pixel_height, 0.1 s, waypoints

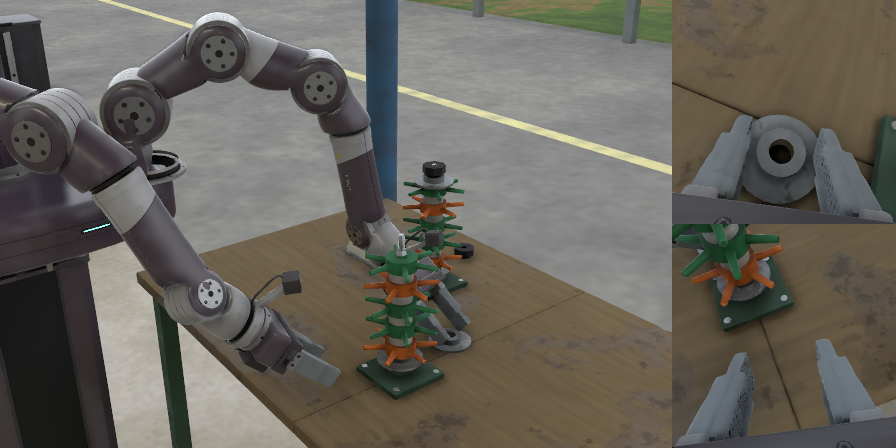R -38 644 965, 69 66 28, 37 0 -93, 50. L 175 706 1154, 59 63 -50, -65 1 -76, 50. Base. Camera 731, -1 40 91, 100 2 0

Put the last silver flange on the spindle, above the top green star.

R320363086 L449322036500500500477 B501500500
